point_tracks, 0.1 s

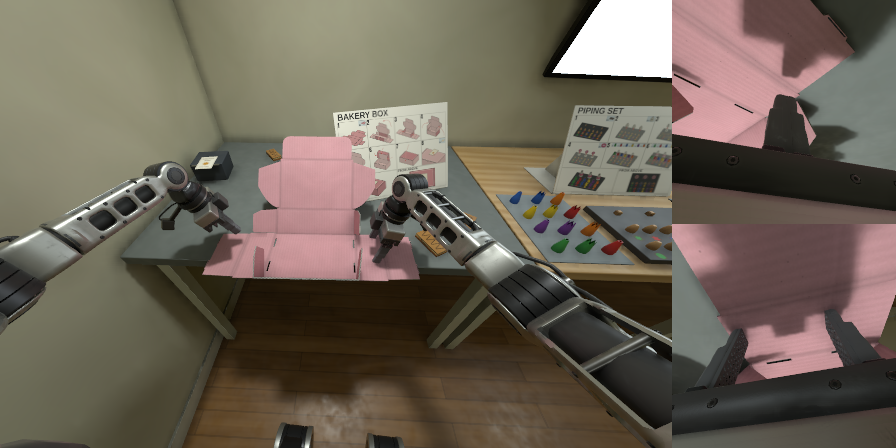R 113 64 640, -25 69 68, -1 70 -72, 80. L -285 14 634, 35 54 77, -44 -62 64, 0. Base. Camera 1299, 0 -72 -70
0: (392.0, 215.3, 0.559)
1: (372.5, 232.6, 0.676)
2: (376.5, 259.6, 0.604)
10: (199.6, 202.0, 0.542)
11: (233.7, 225.6, 0.641)
12: (234.8, 230.1, 0.628)
base: (0.000, 0.000, 0.000)

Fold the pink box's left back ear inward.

0: (391.1, 219.1, 0.568)
1: (372.1, 235.6, 0.685)
2: (376.0, 262.6, 0.613)
10: (205.9, 192.8, 0.580)
11: (238.0, 213.5, 0.683)
12: (240.1, 217.2, 0.671)
